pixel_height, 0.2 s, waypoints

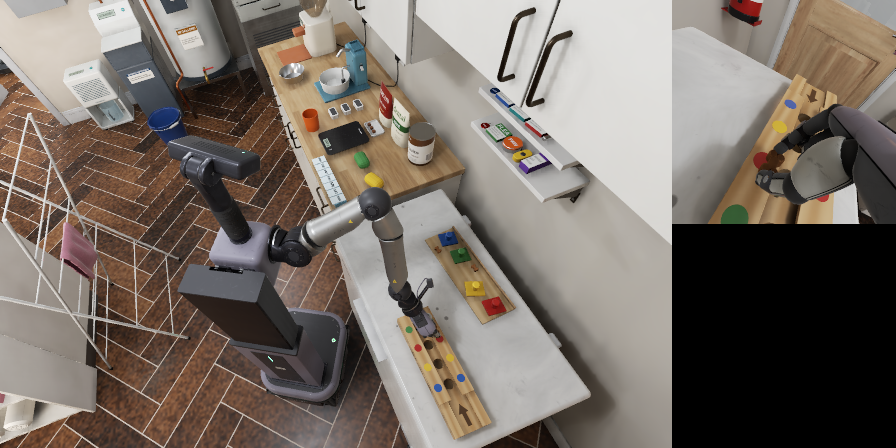R 180 1177 382, 42 91 8, 27 -4 -96, 12, tips 13 22 104, 12 55 105, 6 38 53, -8 35 47. Base. Camera 1267, -10 82 57, 99 12 0

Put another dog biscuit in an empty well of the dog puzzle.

R428340076501492501488t501511497i502489497m500500500r500500500 B500500500
